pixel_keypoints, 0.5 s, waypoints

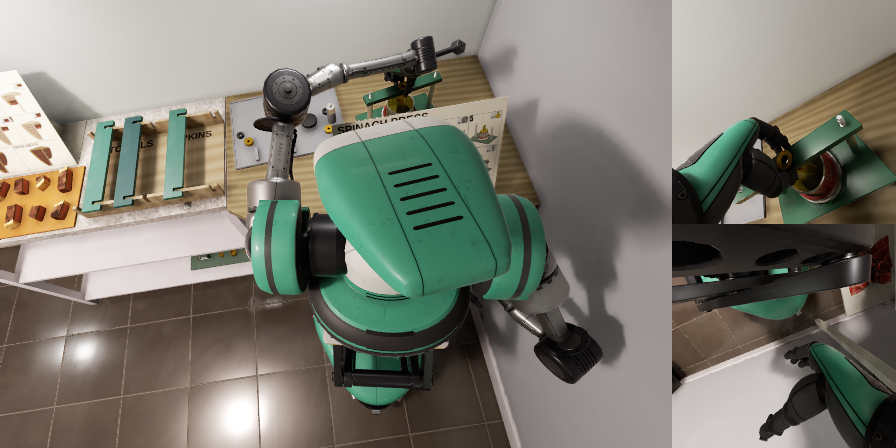R 389 223 1021, 59 80 10, -14 -2 99, 96, tips 15 -12 123, 21 106 124, 4 106 125, -13 107 122, -28 104 102. L 191 -392 994, 8 40 91, 34 85 -40, 26, tips 16 -27 124, 24 -68 125, 6 -68 125, -10 -43 56, -22 -42 51. Base. Camera 1778, -8 -40 -91

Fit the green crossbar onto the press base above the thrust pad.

R607563500 L570241499569306497561284502t500509500i500492500m500492500r500501501l500501501 B500500500
